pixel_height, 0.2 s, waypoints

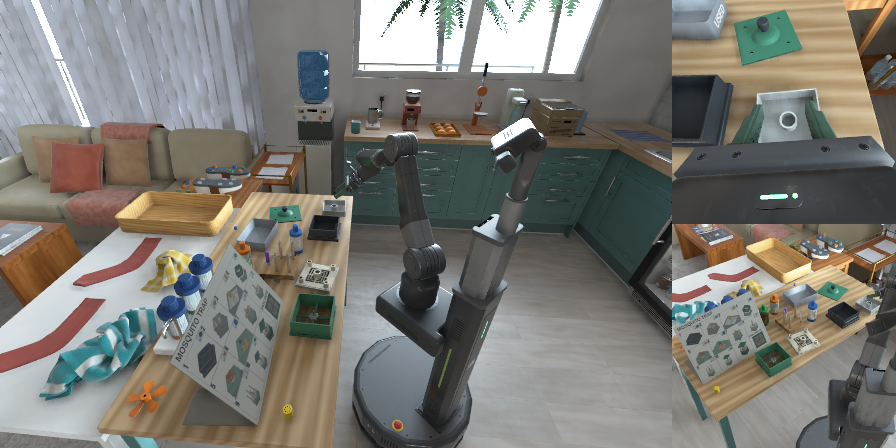R 8 769 1469, -76 65 2, 3 1 100, 54. Base. Camera 876, 0 55 84, 100 0 0

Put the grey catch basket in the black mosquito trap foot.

R336195088501501501500
